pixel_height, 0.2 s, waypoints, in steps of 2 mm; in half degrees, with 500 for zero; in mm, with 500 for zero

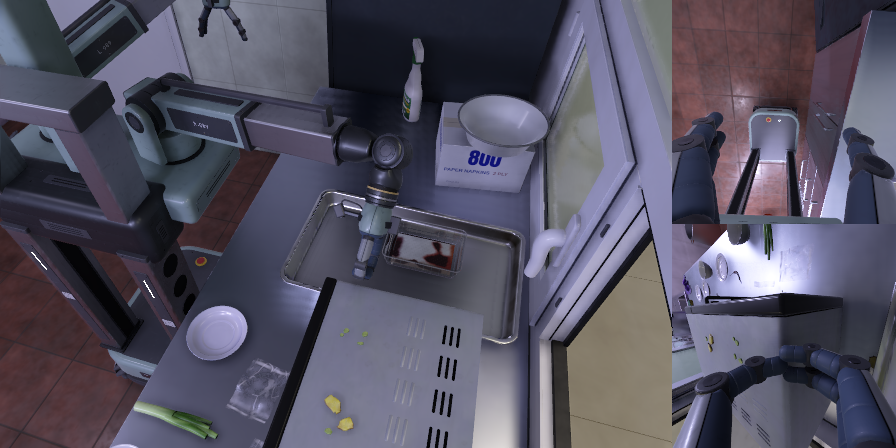R 33 709 495, -25 77 -59, 22 64 74, 0, tips 0 -5 129, 12 4 130, -12 6 130. L -384 676 1453, 0 100 0, 96 0 -28, 126, tips 0 75 145, 12 -74 147, -12 -74 147. Camera 1776, -1 74 67, 100 2 0

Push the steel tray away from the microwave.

R366269532505500498508t500488508i500513507m500511507 L222033550
